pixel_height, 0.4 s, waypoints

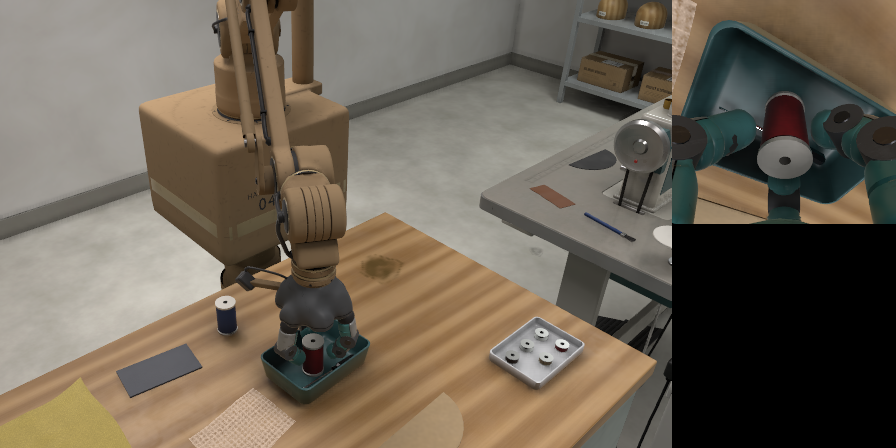R -20 649 716, 0 100 0, 69 0 72, 39, tips 0 -30 119, 26 15 119, -26 15 119. Camera 706, 1 53 85, 100 -2 0

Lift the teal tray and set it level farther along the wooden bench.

R311331079500500500514t500492500i508504500m492504500
